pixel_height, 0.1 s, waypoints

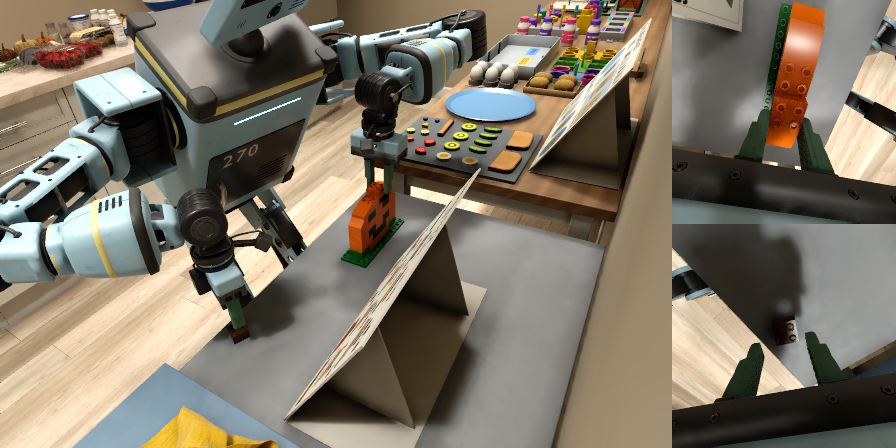R -234 589 574, 1 100 0, 53 0 -85, 48. L 55 520 865, -1 100 0, -84 -1 54, 31. Base. Camera 652, -4 58 81, 100 8 0

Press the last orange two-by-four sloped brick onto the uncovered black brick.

R231311062 L378188121500500500469 B500500500
